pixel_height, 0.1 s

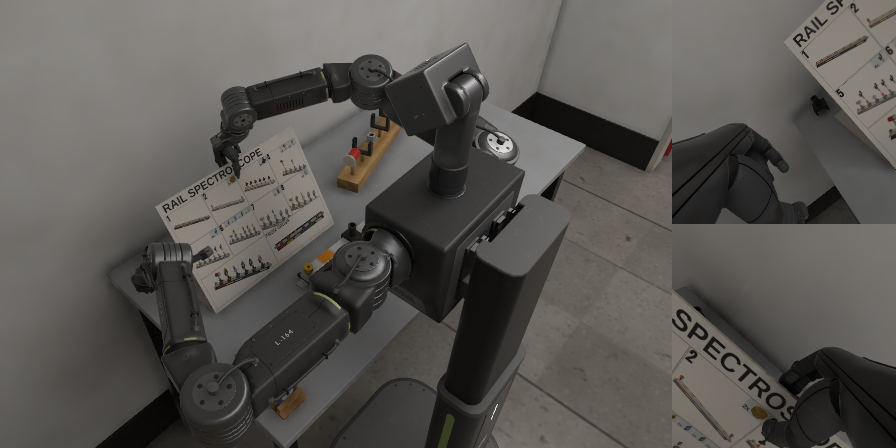R -257 868 1053, 19 97 -18, -71 25 66, 25, tips 13 21 104, 20 59 105, 6 59 105, -9 34 56, -18 33 50. L -357 903 710, 0 100 0, 75 0 -66, 21, tips 12 -16 104, 13 -62 105, 5 -37 63, -8 -34 55, -18 -32 50. Base. Camera 1113, 0 71 71, 100 1 0

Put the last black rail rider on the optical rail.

R231169246500500500499t500502500i500498500m500498500r500500500l500501499 L163291210500500500500t500500500i500500500m500500500r500500499l500500500 B500500500
